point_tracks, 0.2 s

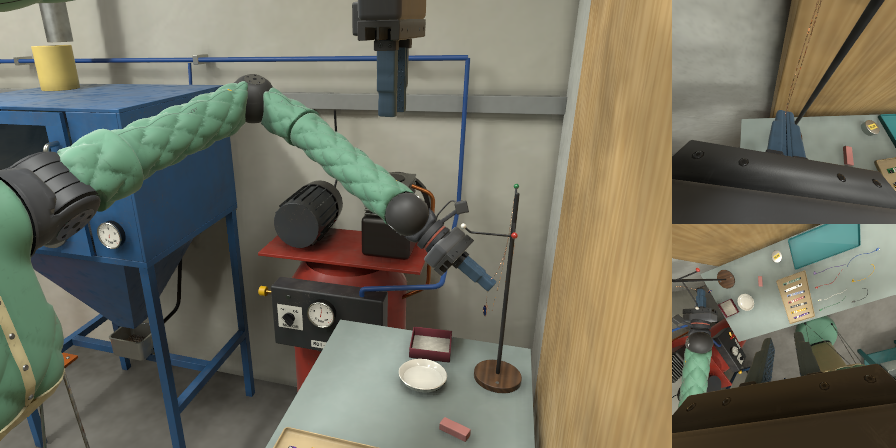R 68 -143 607, 3 93 37, -39 35 -85, 28. L 296 115 991, 72 65 -24, -55 32 -77, 0. Camera 1461, -3 -93 -37
0: (393.3, -7.3, 0.563)
1: (397.4, 100.0, 0.627)
2: (385.4, 105.9, 0.586)
10: (439.1, 241.4, 1.020)
11: (485.1, 283.9, 0.983)
12: (488.3, 279.7, 0.998)

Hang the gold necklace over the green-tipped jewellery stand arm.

0: (393.8, -7.2, 0.563)
1: (397.7, 100.2, 0.627)
2: (385.8, 106.0, 0.586)
10: (439.5, 241.6, 1.019)
11: (485.4, 284.1, 0.983)
12: (488.7, 279.9, 0.998)
